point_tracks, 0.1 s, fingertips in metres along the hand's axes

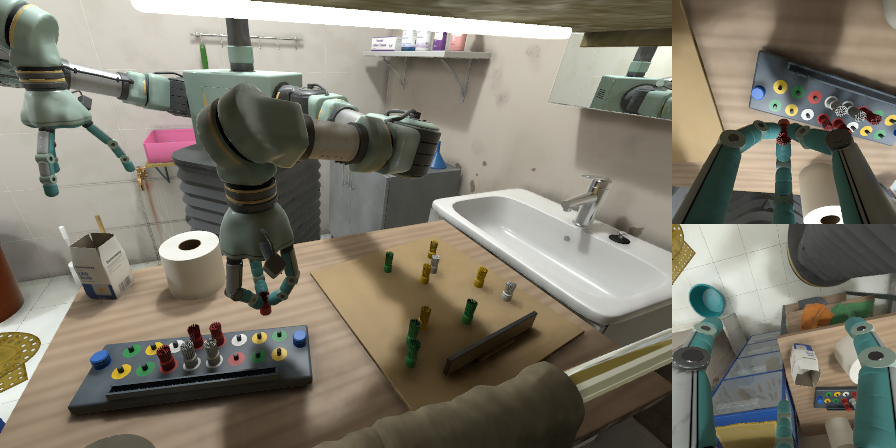R -497 -99 592, -3 88 48, 92 21 -32, 142, tips 0 -82 147, 71 41 147, -71 41 147. L -106 105 447, -3 87 49, -57 39 -73, 9, tips 0 12 145, 11 -6 145, -11 -7 145. Base. Camera 413, 3 -88 -48
0: (52.8, 106.1, 0.534)
1: (52.5, 165.5, 0.618)
2: (107.1, 178.6, 0.566)
3 thumb: (0.000, -0.082, 0.147)
4 index: (0.071, 0.041, 0.147)
5 middle: (-0.071, 0.041, 0.147)
10: (254.5, 223.0, 0.389)
11: (255.3, 300.2, 0.437)
12: (270.0, 289.1, 0.458)
13 thumb: (0.000, 0.012, 0.145)
14 index: (0.011, -0.006, 0.145)
15 middle: (-0.011, -0.007, 0.145)
base: (0.000, 0.000, 0.000)

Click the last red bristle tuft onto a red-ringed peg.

0: (52.7, 106.2, 0.534)
1: (52.5, 165.7, 0.618)
2: (107.1, 178.6, 0.565)
10: (221.6, 238.4, 0.361)
11: (223.9, 320.9, 0.406)
12: (244.6, 305.8, 0.431)
13 thumb: (0.000, -0.009, 0.131)
14 index: (-0.017, 0.010, 0.123)
15 middle: (0.017, 0.009, 0.123)
